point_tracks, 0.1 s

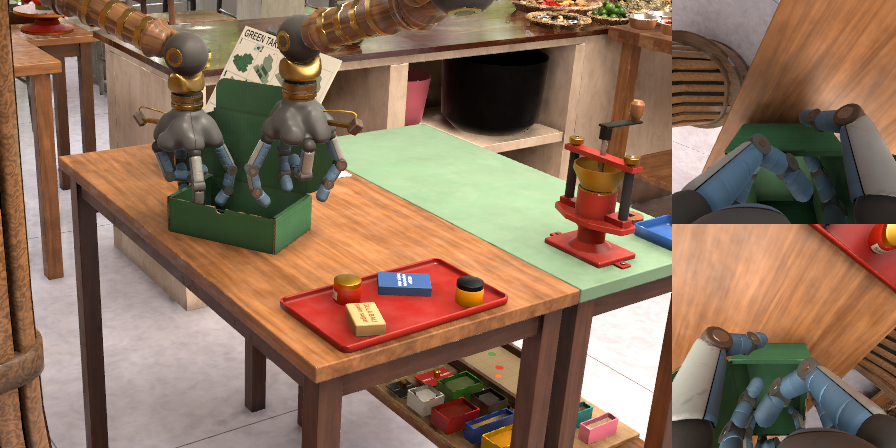R -69 -53 1802, -3 93 37, -94 10 -33, 86, tips 0 -45 179, -25 0 113, 0 60 179, -60 0 179. L -283 -49 1935, -3 93 37, -34 -36 87, 84, tips 0 44 179, -26 0 114, -1 -60 179, -61 0 181. Base. Camera 724, 4 -93 -37
0: (298.4, 129.6, 1.758)
1: (324.6, 191.3, 1.819)
2: (268.7, 196.3, 1.784)
3: (0.000, -0.045, 0.179)
4: (-0.025, 0.000, 0.113)
5: (0.000, 0.060, 0.179)
6: (-0.060, 0.000, 0.179)
10: (187.3, 138.0, 1.891)
11: (183.0, 188.6, 1.981)
12: (194.5, 206.8, 1.890)
13: (0.000, 0.044, 0.179)
14: (-0.026, 0.000, 0.114)
15: (-0.001, -0.060, 0.179)
16: (-0.061, 0.000, 0.181)
base: (0.000, 0.000, 0.000)

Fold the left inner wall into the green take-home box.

0: (299.0, 130.5, 1.756)
1: (324.7, 192.3, 1.817)
2: (269.8, 197.2, 1.782)
4: (-0.009, 0.000, 0.144)
5: (0.000, 0.057, 0.179)
6: (-0.056, 0.000, 0.179)
10: (187.4, 136.6, 1.889)
11: (183.3, 187.8, 1.976)
12: (194.2, 204.9, 1.890)
13: (0.000, 0.039, 0.179)
14: (-0.008, 0.000, 0.149)
15: (0.000, -0.056, 0.179)
16: (-0.052, 0.000, 0.179)
